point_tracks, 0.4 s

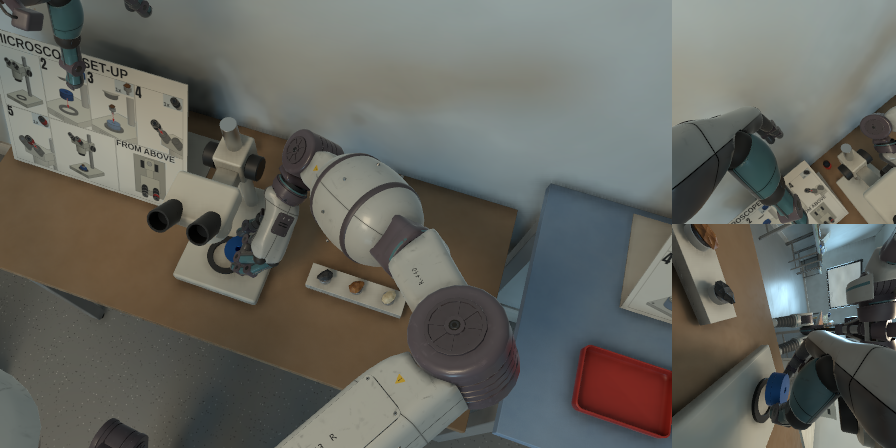R -185 49 1091, -68 22 70, -9 92 -38, 31, tips 22 22 153, 22 91 154, 9 56 78. L -312 -252 768, -1 39 92, -48 81 -35, 119, tips 21 14 152, 30 -130 154, 6 -130 154. Base. Camera 1107, 1 -39 -92
0: (277.5, 235.8, 1.007)
1: (241.8, 236.3, 1.100)
2: (237.7, 260.8, 1.081)
3: (0.022, 0.022, 0.153)
4: (0.022, 0.091, 0.154)
5: (0.009, 0.056, 0.078)
10: (68.3, -32.7, 0.658)
11: (73.6, 74.9, 0.744)
12: (136.6, 4.2, 0.792)
13: (0.021, 0.014, 0.152)
14: (0.030, -0.130, 0.154)
15: (0.006, -0.130, 0.154)
base: (0.000, 0.000, 0.000)

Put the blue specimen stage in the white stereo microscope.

0: (259.9, 243.8, 1.009)
1: (230.1, 239.5, 1.107)
2: (223.3, 255.6, 1.094)
3: (0.024, 0.042, 0.150)
4: (0.024, 0.073, 0.151)
10: (68.0, -32.7, 0.658)
11: (73.4, 74.9, 0.744)
12: (136.3, 4.2, 0.792)
